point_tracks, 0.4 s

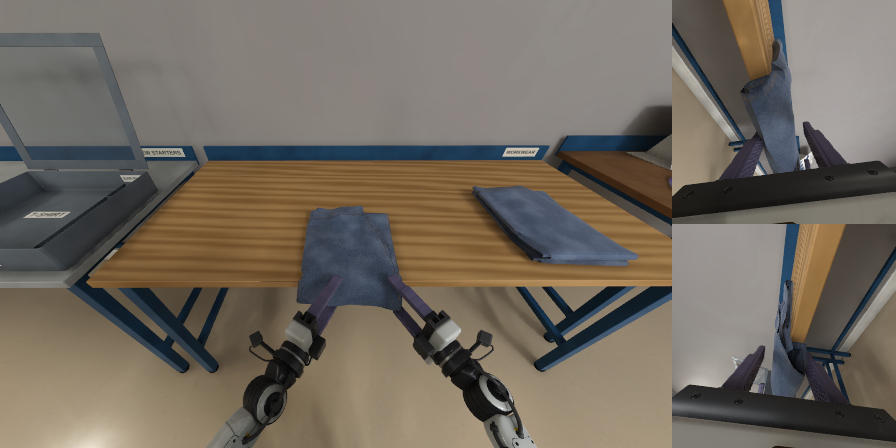R 141 168 573, -50 -56 66, 0 77 64, 70. L 1 168 573, 50 -56 66, 0 -76 -64, 70. Base. Head 0 40. Camera 504, 0 -77 -64
0: (426.5, 329.4, 0.493)
1: (393.2, 277.9, 0.544)
2: (387.6, 298.2, 0.602)
10: (308.5, 329.9, 0.493)
11: (335.6, 278.2, 0.544)
12: (335.5, 298.5, 0.602)
base: (0.000, 0.000, 0.000)
head: (0.002, 0.700)

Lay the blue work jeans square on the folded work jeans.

0: (426.8, 329.0, 0.492)
1: (393.0, 278.6, 0.546)
2: (388.0, 296.8, 0.597)
10: (308.4, 329.4, 0.492)
11: (335.6, 278.9, 0.546)
12: (335.5, 297.0, 0.597)
